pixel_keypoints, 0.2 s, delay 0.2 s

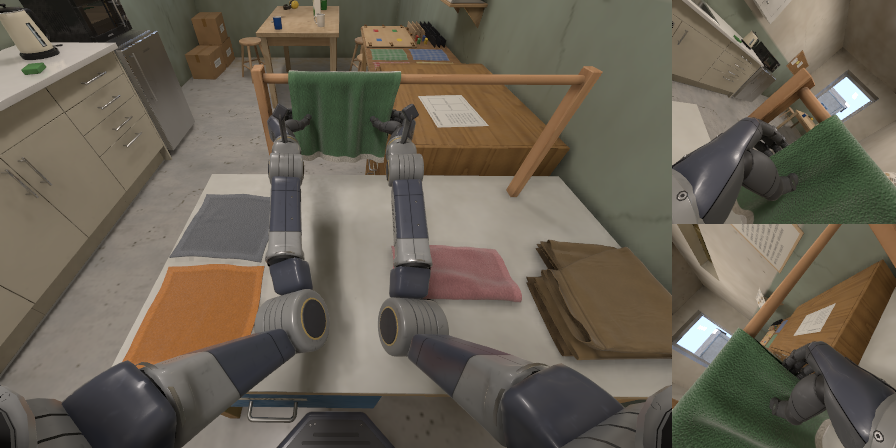R 122 -284 705, -55 -58 60, 84 -38 40, 36, tips 14 21 124, 21 72 125, 4 73 125, -13 73 122, -28 75 109. L -98 -289 707, 50 -61 62, 87 35 -35, 36, tips 14 -22 124, 21 -72 126, 4 -72 125, -12 -73 121, -28 -75 109. Base. Head 0 48. Camera 1418, 0 -67 -75

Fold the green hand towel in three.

R577365500t500500500i500501500m500500500r500500500l500500500 L433364501472342498453334503t500500500i500500499m499499501r500500500l500499500 B500500500 E500500
